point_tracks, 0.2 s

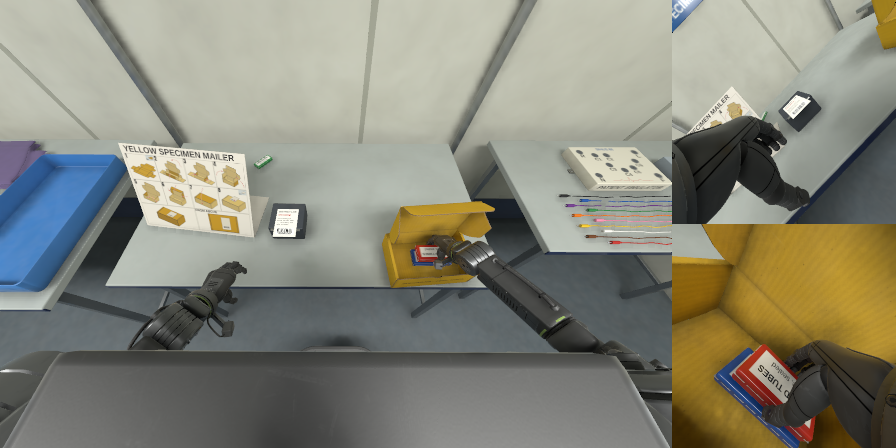R 329 99 776, 0 54 84, -9 -84 53, 52, tips 13 10 104, 18 76 107, 4 73 105, -12 73 102, -23 74 92. L -260 163 611, 3 35 94, -14 93 -34, 62, tips 13 -2 104, 18 -76 105, 3 -77 105, -10 -77 102, -23 -79 90. Base. Head 0 57. Camera 1527, 0 -54 -84
0: (447.2, 235.0, 0.675)
1: (435.8, 262.3, 0.757)
2: (429.2, 243.0, 0.795)
3: (0.013, 0.010, 0.104)
4: (0.018, 0.076, 0.107)
5: (0.004, 0.073, 0.105)
6: (-0.012, 0.073, 0.102)
7: (-0.023, 0.074, 0.092)
10: (213.9, 278.5, 0.499)
11: (232.9, 300.3, 0.597)
12: (241.7, 268.9, 0.625)
13: (0.013, -0.002, 0.104)
14: (0.018, -0.076, 0.105)
15: (0.003, -0.077, 0.105)
16: (-0.010, -0.077, 0.102)
17: (-0.023, -0.079, 0.090)
base: (0.000, 0.000, 0.000)
head: (0.005, 1.003)

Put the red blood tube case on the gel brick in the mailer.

0: (447.2, 235.2, 0.675)
1: (435.2, 260.5, 0.762)
2: (429.9, 245.0, 0.792)
3: (0.013, 0.014, 0.104)
4: (0.018, 0.075, 0.107)
5: (0.004, 0.070, 0.105)
6: (-0.012, 0.072, 0.102)
10: (214.0, 278.5, 0.499)
11: (232.9, 300.3, 0.597)
12: (241.8, 268.7, 0.625)
14: (0.018, -0.077, 0.105)
15: (0.003, -0.076, 0.105)
16: (-0.010, -0.078, 0.101)
17: (-0.024, -0.079, 0.090)
